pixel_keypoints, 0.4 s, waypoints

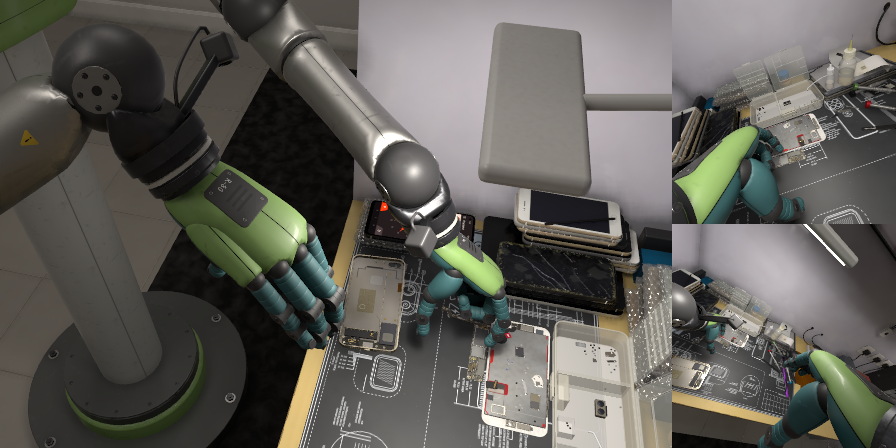R -55 58 545, 0 68 73, 90 33 -30, 96, tips 15 -12 123, 21 106 124, 4 106 125, -13 107 122, -28 104 102. L 154 138 782, -14 87 48, -99 -17 1, 48, tips 15 -4 124, 15 -89 124, 6 -44 74, -10 -40 66, -21 -39 60. Camera 710, 0 -68 -73

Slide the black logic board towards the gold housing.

R425449500 L643545503592657503647671502t500500500i500500500m500500500r500501500l500501500
